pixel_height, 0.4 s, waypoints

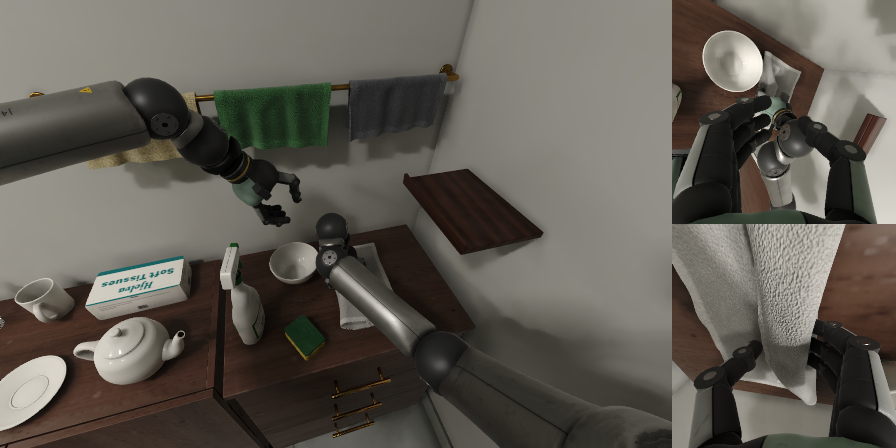R 29 663 503, 16 97 17, -95 20 -25, 50, tips 0 -35 145, 23 33 147, 0 33 147, -23 33 146. L -109 386 490, 43 83 36, 72 -55 42, 30, tips 0 24 145, 23 -23 147, 0 -23 147, -23 -23 147. Base. Head -8 42. Camera 707, 0 67 74, 100 0 0

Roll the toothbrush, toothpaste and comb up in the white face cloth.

R347266083503499504501t500500499i500500500m500500500r500500500 L287204320500500500501t500501501i500500500m500500500r500499500 B500500500
